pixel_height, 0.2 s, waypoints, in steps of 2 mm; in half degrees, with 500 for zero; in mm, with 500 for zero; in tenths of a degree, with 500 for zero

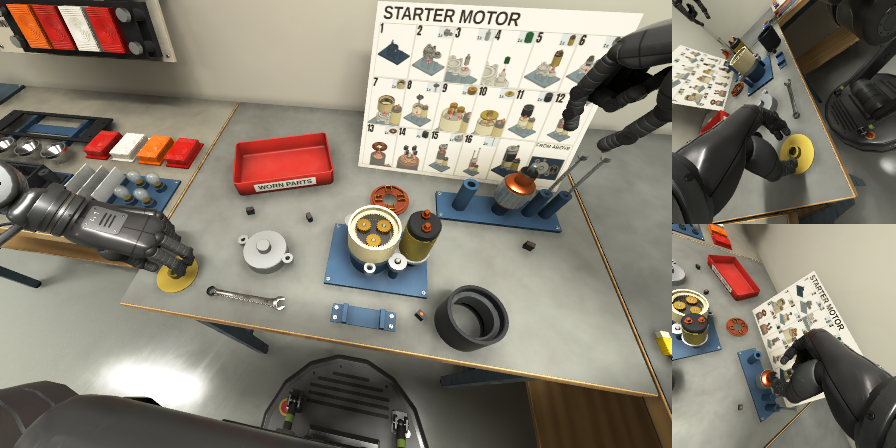R 294 208 261, 0 100 1, -52 -1 85, 14, tips 15 27 124, 15 68 125, 7 44 74, -10 40 66, -21 39 60. L -297 407 185, 5 100 0, -100 5 2, 37, tips 15 -21 124, 24 -73 125, 6 -74 125, -10 -40 66, -21 -39 60. Base. Camera 1267, -2 84 55, 100 2 0

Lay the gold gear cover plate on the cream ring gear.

R625119535500482499501t500500500i499499500m500500500r500500500l500500500 L165265430500500500500t500500500i500501500m500500500r500500500l500500499 B500500500
